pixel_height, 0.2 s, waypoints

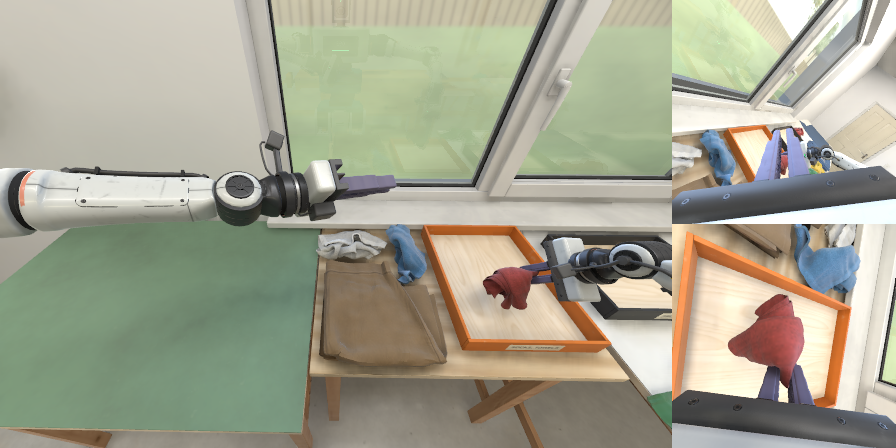R 479 533 393, -14 86 50, 1 -50 86, 12. L 92 244 391, 88 17 44, 40 -77 -50, 10. Base. Head 0 41. Camera 630, 0 66 75, 100 0 0

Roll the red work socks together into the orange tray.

R515280085500500500499 L384183387500500500500 B500500500
